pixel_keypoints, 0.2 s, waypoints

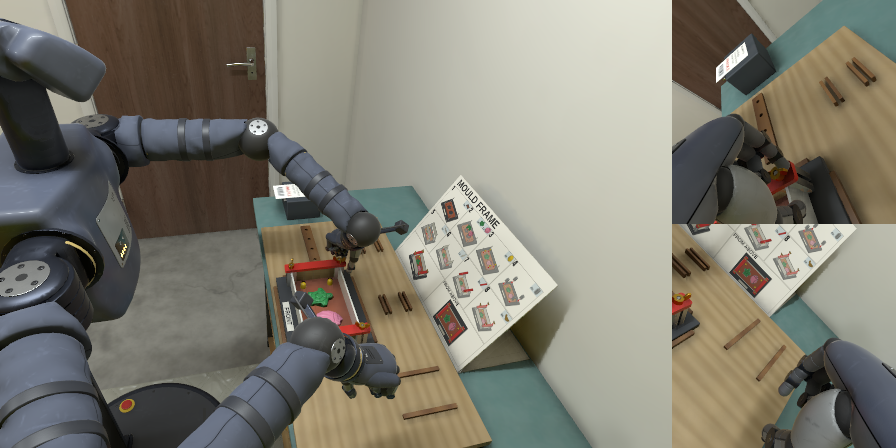R 49 280 725, -7 78 62, 90 -22 38, 18, tips 15 24 124, 15 70 125, 6 44 74, -10 40 67, -21 39 60. L 28 98 1081, -7 78 62, 28 61 -74, 18, tips 15 -24 124, 15 -71 125, 7 -43 74, -10 -40 66, -22 -39 60. Base. Camera 847, 7 -78 -62

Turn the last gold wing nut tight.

R536679500t500500500i500500500m500500499r500499499l500500499 L514503497512563500509551495t500500500i501507499m500500500r500500500l500500499 B500500500
